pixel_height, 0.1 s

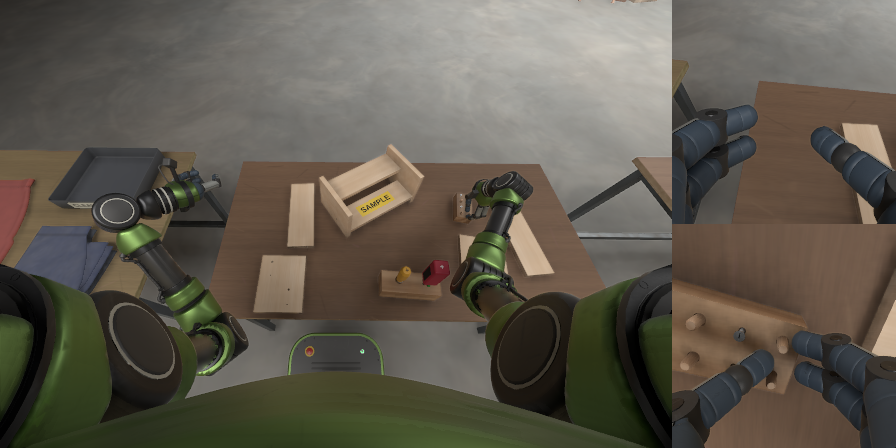R 517 797 506, 4 100 -5, 15 -5 -99, 12, tips 0 -15 145, 12 14 146, -12 14 146. L -369 531 452, 0 51 86, 100 0 0, 35, tips 0 27 146, 12 -26 147, -12 -26 147. Base. Head 0 60. Camera 857, 0 87 50, 100 0 0

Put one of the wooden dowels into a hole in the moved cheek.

R468212055500500500501t500500500i500500500m500500500 L204177326t500500500i500500500m500500500 B500500500 E499500
